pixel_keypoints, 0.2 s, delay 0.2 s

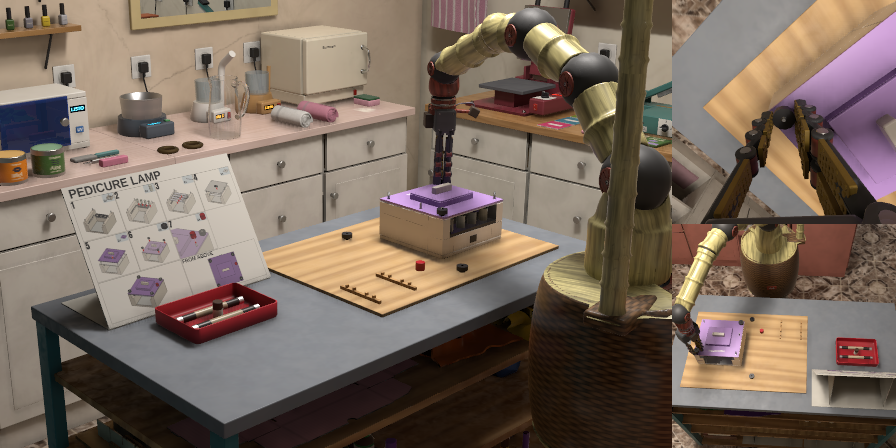R 269 -127 2620, 0 95 33, 10 32 -94, 25. Base. Camera 844, 0 -95 -31

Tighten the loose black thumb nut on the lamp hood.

R605358500608424496598428503 B500500500
